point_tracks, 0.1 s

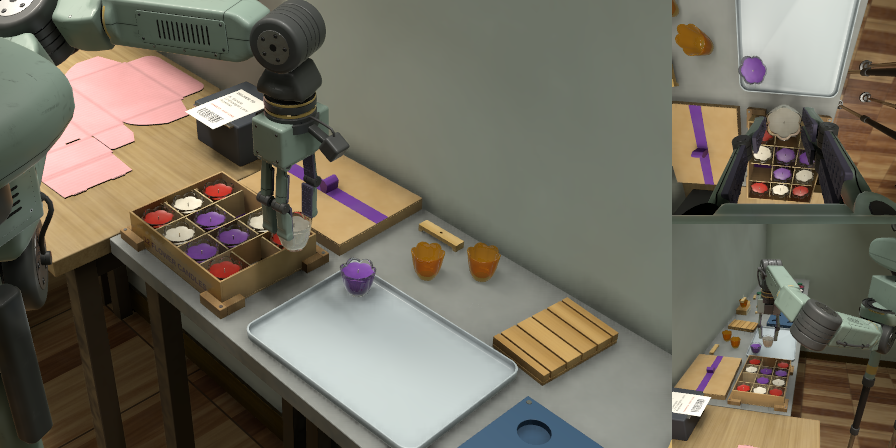R -54 -14 1318, 0 82 57, -67 43 -61, 45. Base. Camera 877, 0 -82 -58
0: (290.1, 130.3, 1.249)
1: (310.1, 201.2, 1.337)
2: (274.8, 222.6, 1.298)
base: (0.000, 0.000, 0.000)

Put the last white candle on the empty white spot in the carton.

0: (257.7, 132.0, 1.283)
1: (276.3, 200.3, 1.373)
2: (246.3, 222.4, 1.331)
